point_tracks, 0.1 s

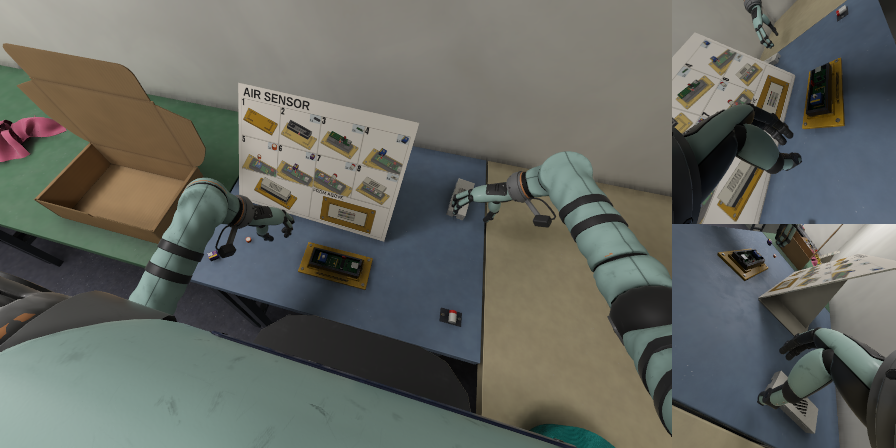R 331 -25 716, 0 51 86, -92 -33 20, 59, tips 13 4 105, 20 76 106, 5 76 105. L -135 26 680, 1 51 86, -90 38 -22, 22, tips 13 -23 104, 20 -57 105, 5 -57 105. Base. Head 16 59. Camera 682, 0 -51 -86
0: (493.4, 182.1, 0.613)
1: (487.3, 218.2, 0.708)
2: (454.3, 207.6, 0.724)
3: (0.013, 0.004, 0.105)
4: (0.020, 0.076, 0.106)
5: (0.005, 0.076, 0.105)
10: (265.8, 205.1, 0.577)
11: (268.1, 237.6, 0.676)
12: (285.0, 230.5, 0.685)
13: (0.013, -0.023, 0.104)
14: (0.020, -0.057, 0.105)
15: (0.005, -0.057, 0.105)
base: (0.000, 0.000, 0.000)
head: (0.279, 1.033)

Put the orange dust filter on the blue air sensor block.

0: (493.2, 182.2, 0.613)
1: (487.2, 218.2, 0.708)
2: (454.3, 207.7, 0.724)
3: (0.013, 0.003, 0.105)
10: (249.6, 199.8, 0.580)
11: (254.9, 234.8, 0.676)
12: (270.6, 224.0, 0.691)
13: (0.012, -0.021, 0.105)
14: (0.020, -0.058, 0.106)
15: (0.005, -0.058, 0.105)
head: (0.278, 1.032)
